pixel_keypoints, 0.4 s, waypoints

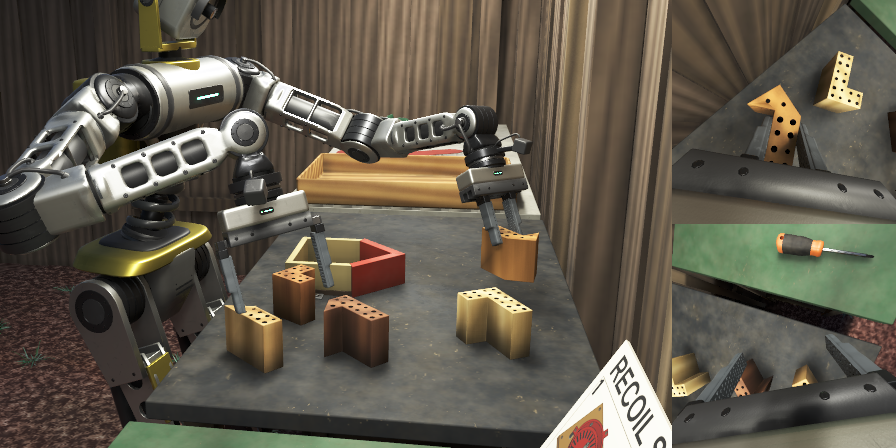R -68 87 981, 25 97 6, -92 25 -28, 110. L 291 21 1289, 22 96 -20, -91 12 -40, 33. Base. Camera 505, -1 -96 -27

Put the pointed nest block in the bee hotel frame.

R424465500 L595392513613489518628482524 B500500500
